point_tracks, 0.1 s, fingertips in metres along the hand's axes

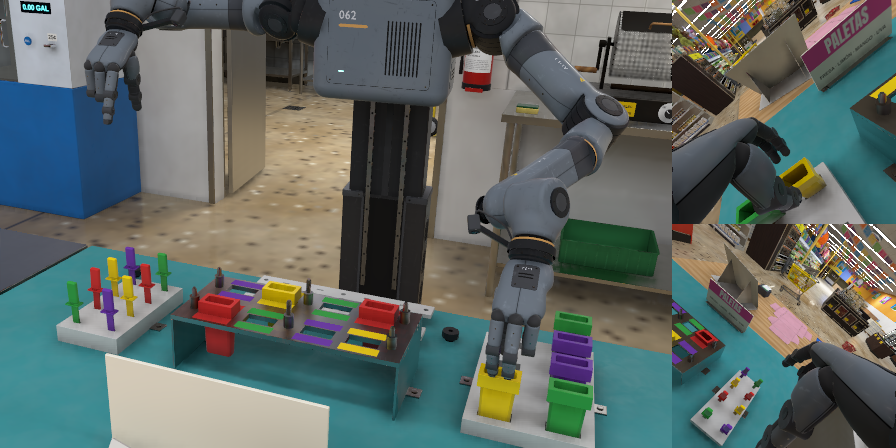R -378 -200 1209, -4 94 35, -24 33 -91, 71, tips 17 -13 122, 29 105 124, 6 44 75, -13 40 67. L 232 184 963, -4 94 35, 32 -32 89, 45, tips 16 -16 124, 26 -77 124, 6 -77 125, -13 -40 67. Base. Camera 622, 4 -94 -35
0: (113.5, 38.1, 1.167)
1: (131.7, 104.3, 1.251)
2: (104.2, 113.6, 1.168)
3 thumb: (0.017, -0.013, 0.122)
4 index: (0.029, 0.105, 0.124)
5 middle: (0.006, 0.044, 0.075)
6 ring: (-0.013, 0.040, 0.067)
10: (512.6, 277.1, 0.921)
11: (504.2, 344.4, 0.992)
12: (499.3, 367.2, 0.934)
13 thumb: (0.016, -0.016, 0.124)
14 index: (0.026, -0.077, 0.124)
15 middle: (0.006, -0.077, 0.125)
16 ring: (-0.013, -0.040, 0.067)
base: (0.000, 0.000, 0.000)

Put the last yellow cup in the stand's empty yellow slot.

0: (113.4, 38.2, 1.167)
1: (131.7, 104.3, 1.251)
2: (104.1, 113.7, 1.168)
4 index: (0.029, 0.105, 0.123)
5 middle: (0.006, 0.044, 0.076)
6 ring: (-0.013, 0.040, 0.066)
10: (510.7, 287.7, 0.925)
11: (502.6, 353.8, 0.996)
12: (497.5, 377.2, 0.939)
14 index: (0.027, -0.077, 0.124)
16 ring: (-0.013, -0.040, 0.066)
